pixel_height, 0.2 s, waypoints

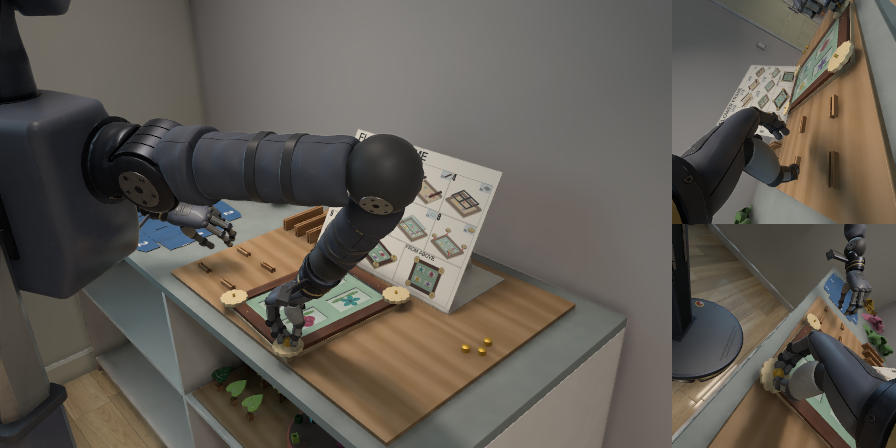R -122 692 929, 0 100 0, -79 0 62, 9, tips 15 33 124, 24 58 125, 6 56 125, -10 40 58, -21 40 53. L -309 672 1285, 50 82 28, -84 38 39, 48, tips 15 -15 124, 23 -78 125, 6 -79 125, -10 -40 66, -21 -39 60. Base. Camera 748, -2 44 90, 100 5 0

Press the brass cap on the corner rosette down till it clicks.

R287336057500500500502t500499500i500502500m500502500r500499501l500500501 L218241076500500500501t501501500i500499500m500500500r500500500l500500500 B500500500
